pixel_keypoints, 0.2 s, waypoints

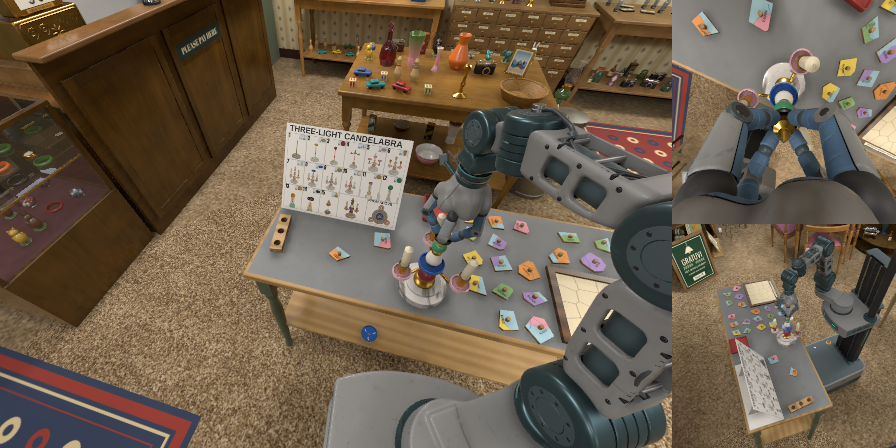R 255 18 667, 0 65 76, 84 41 -35, 21, tips 0 -20 157, 20 0 157, 0 20 157, -20 0 157. Base. Head 8 50. Camera 788, 0 -64 -77

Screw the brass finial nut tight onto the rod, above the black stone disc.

R627452494604505491614512499t500504498i492500495m500491495r508500496 B500500500 E495500
